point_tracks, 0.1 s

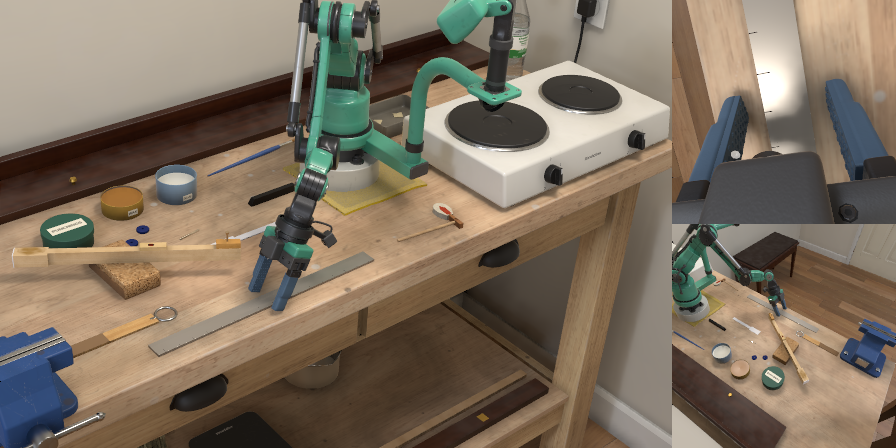R -102 104 1641, -37 90 25, -64 -44 64, 48. Camera 992, 4 -84 -54
0: (295.9, 220.3, 1.611)
1: (280.9, 303.4, 1.619)
2: (253.6, 281.5, 1.663)

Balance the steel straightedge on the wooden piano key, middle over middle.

0: (295.9, 220.3, 1.611)
1: (272.8, 296.9, 1.632)
2: (261.4, 287.8, 1.650)
